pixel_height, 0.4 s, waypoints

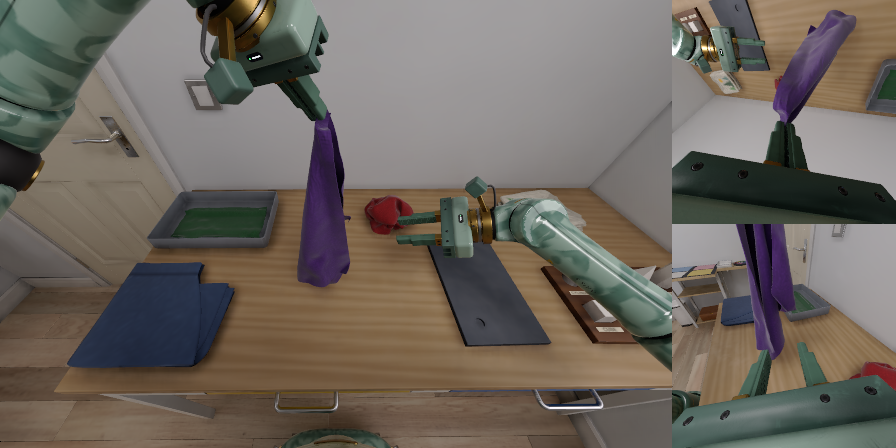R 142 357 329, -88 39 27, 21 -18 96, 37. L -29 121 340, 43 80 43, -88 26 40, 2. Base. Head 0 46. Camera 599, 0 72 70, 100 0 0

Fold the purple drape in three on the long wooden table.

R388227254494526509498 L314109478500500500498 B500500500
